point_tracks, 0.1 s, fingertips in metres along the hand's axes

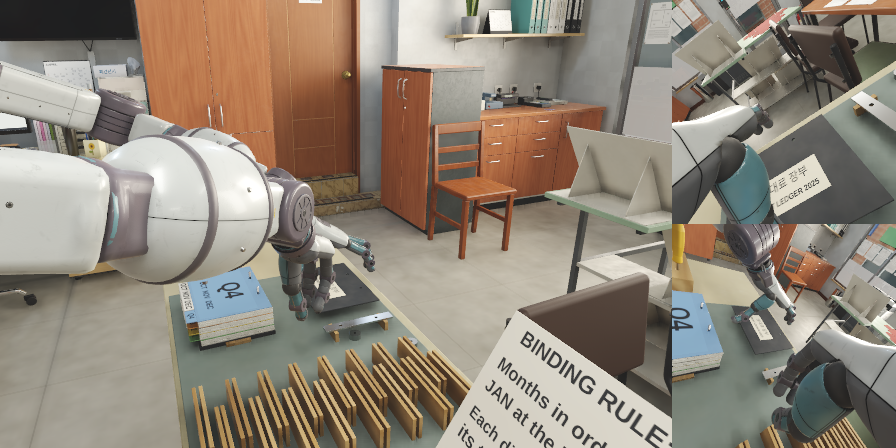R -50 138 832, -2 92 40, 46 -34 82, 14, tips 21 41 153, 33 75 154, 9 75 154. L -14 132 1146, 1 94 34, -93 13 -34, 119, tips 21 44 130, 30 -160 130, 6 -161 131. Base. Camera 1351, -2 -94 -34
0: (305.5, 240.5, 0.784)
1: (300.7, 308.6, 0.818)
2: (310.8, 299.1, 0.846)
3 thumb: (0.021, 0.041, 0.153)
4 index: (0.033, 0.075, 0.154)
5 middle: (0.009, 0.075, 0.154)
10: (328.5, 231.3, 1.105)
11: (301.1, 284.0, 1.123)
12: (356.3, 273.9, 1.170)
13 thumb: (0.021, 0.044, 0.130)
14 index: (0.030, -0.160, 0.130)
15 middle: (0.006, -0.161, 0.131)
base: (0.000, 0.000, 0.000)

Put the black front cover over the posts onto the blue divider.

0: (305.5, 240.3, 0.784)
1: (300.7, 308.3, 0.818)
2: (310.8, 298.9, 0.846)
4 index: (0.033, 0.076, 0.154)
10: (328.6, 240.3, 1.113)
11: (301.5, 292.5, 1.131)
12: (356.3, 282.0, 1.177)
